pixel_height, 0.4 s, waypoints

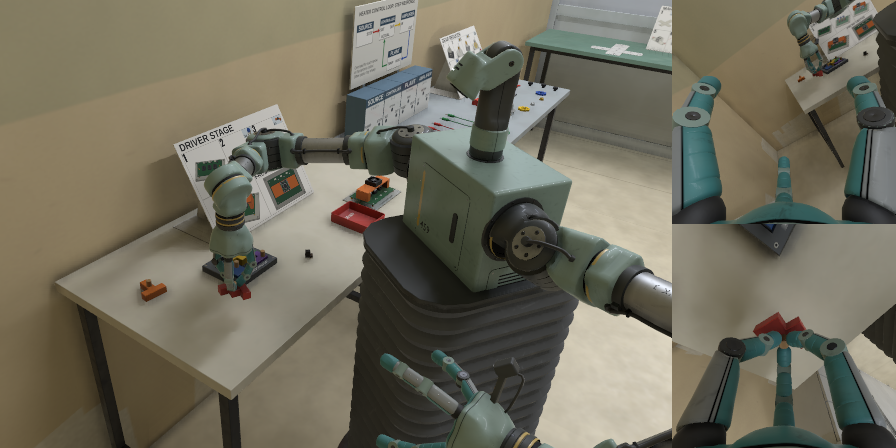R -194 758 1006, 0 100 0, 85 0 -52, 8, tips 0 -12 146, 10 6 146, -10 6 146. L 121 581 545, -73 7 68, 68 1 73, 142, tips 0 82 147, 71 -41 147, -71 -41 147. Base. Camera 849, 2 51 86, 100 -4 0

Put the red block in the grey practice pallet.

R230266096500432500492t500505498i494496497m506496497 L405387267500500500500 B500500500
